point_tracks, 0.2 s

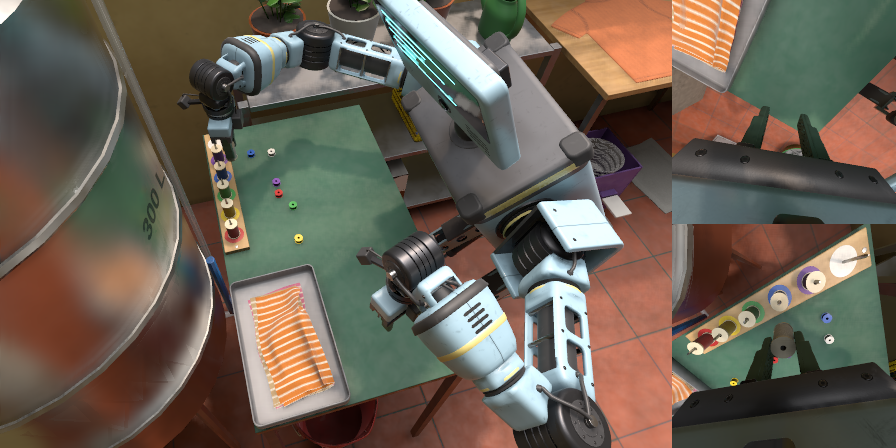R -262 -189 1165, 0 56 83, -2 -83 56, 29. L 115 173 874, 0 57 82, 80 -49 34, 40. Base. Camera 983, 0 -57 -82
0: (219.5, 110.5, 1.065)
1: (228.5, 154.4, 1.151)
2: (230.6, 139.8, 1.179)
10: (404.7, 286.4, 0.775)
11: (408.8, 306.7, 0.885)
12: (384.4, 324.8, 0.864)
base: (0.000, 0.000, 0.000)

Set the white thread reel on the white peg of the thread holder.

0: (212.6, 99.8, 1.084)
1: (221.9, 143.3, 1.171)
2: (224.0, 130.1, 1.197)
10: (404.6, 286.4, 0.775)
11: (408.8, 306.7, 0.885)
12: (384.4, 324.8, 0.864)
